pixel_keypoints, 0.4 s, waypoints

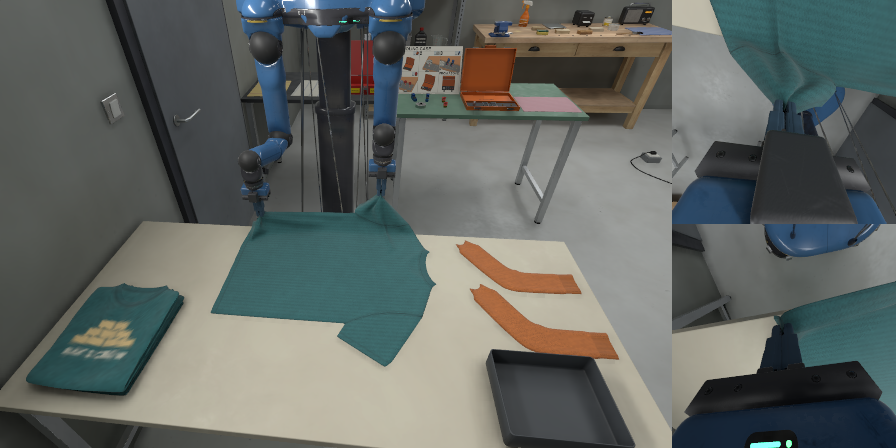R -290 -45 1416, 4 77 64, 99 4 -10, 4. L 169 -121 1383, 3 81 58, -99 -4 10, 6. Base. Camera 907, -3 -79 -62

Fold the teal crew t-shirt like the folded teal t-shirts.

R418442499422481499425481500 L545407499539450498549451498 B500500500
